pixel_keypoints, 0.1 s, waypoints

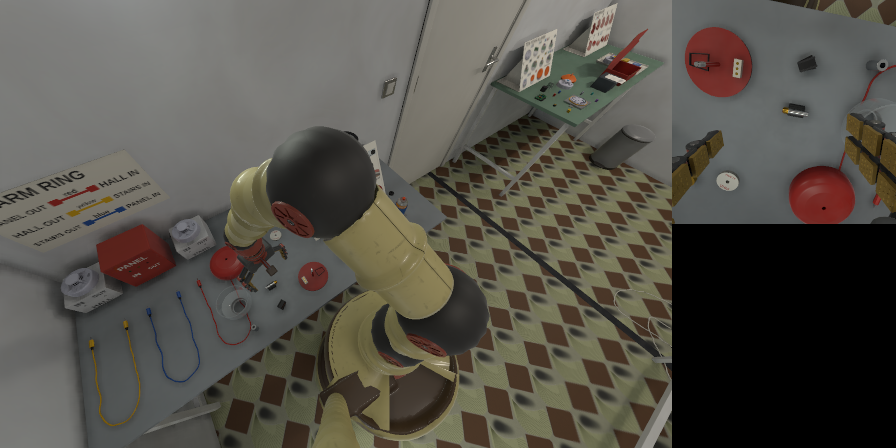R -234 169 819, 1 52 85, -67 64 -38, 132. Base. Camera 932, 0 -53 -85

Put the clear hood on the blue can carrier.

R394578487422569495392624481 B501500500
